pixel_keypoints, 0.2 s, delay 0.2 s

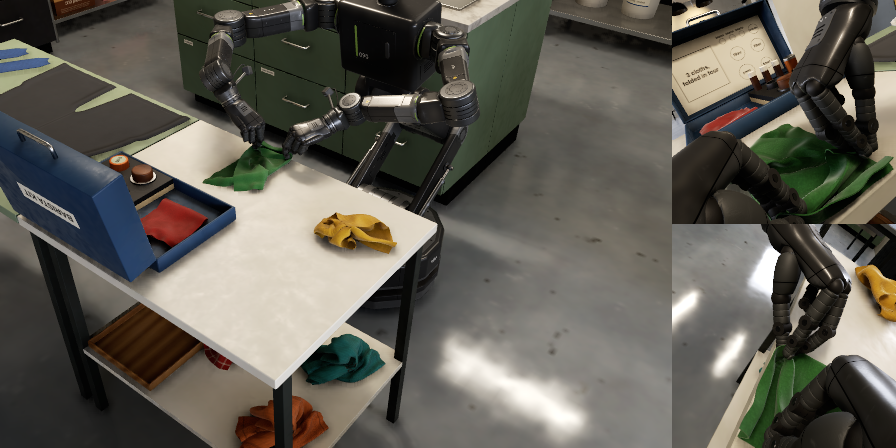R -232 -235 1952, 4 73 68, 78 40 -48, 0, tips 18 42 126, 21 51 126, 7 47 125, -10 43 56, -22 42 51. L -135 -203 1917, -52 66 54, 73 1 69, 0, tips 17 -40 125, 24 -51 126, 6 -51 126, -10 -43 55, -22 -42 51. Base. Camera 1044, 3 -79 -61

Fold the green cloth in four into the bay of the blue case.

R417326506420376505425380505t500526489i499487494m498490494r500500500l501499501 L473346500t499488496i497508497m500505497r500500500l501501501
